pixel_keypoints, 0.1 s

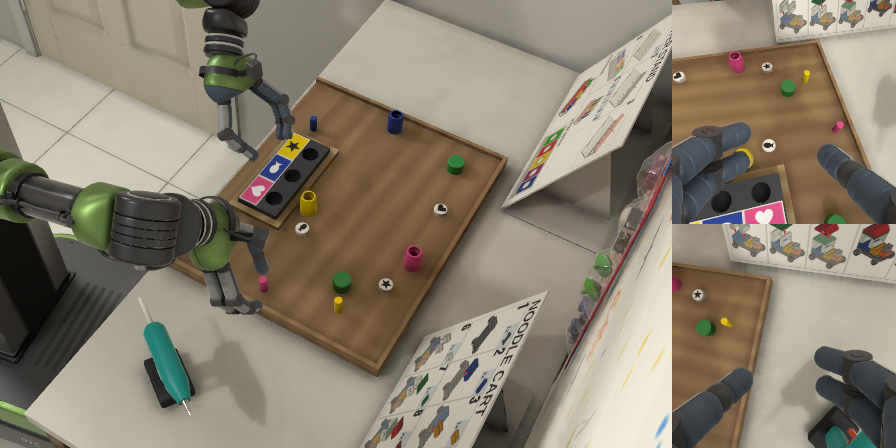R -112 82 1135, 38 60 70, -25 80 -55, 44, tips 0 -31 146, 12 30 147, -12 30 147. L -110 -131 1317, 46 83 32, -72 56 -41, 47, tips 0 33 146, 12 -32 147, -12 -32 147. Base. Camera 1201, 3 -60 -80

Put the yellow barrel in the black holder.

R380495504423564496408600507t500512500i500488500m500488500 L366304489393417494418390492t500497499i500503499m500503499
